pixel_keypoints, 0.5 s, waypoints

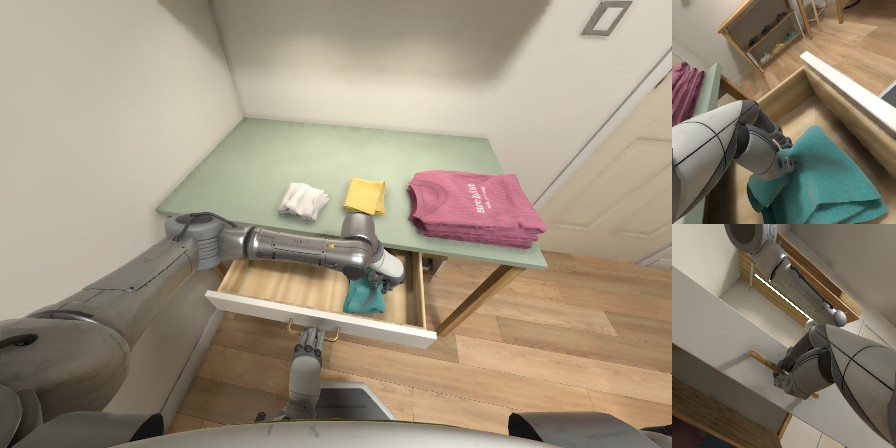R -63 284 612, 15 -32 94, 9 -94 -33, 0, tips 18 46 133, 24 54 135, 6 50 132, -11 54 131. L 132 186 684, -11 64 76, -98 -19 2, 6, tips 16 -33 135, 26 -55 136, 1 -56 137, -12 -51 131. Base. Head 0 49. Camera 1329, 0 -66 -75

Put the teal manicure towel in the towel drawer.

R461724495475666496475657496t502531484i496481490m499496498r500498498 L565568516551597514557598513t505460483i493523489m504513493r500500500 B499500500 E499500
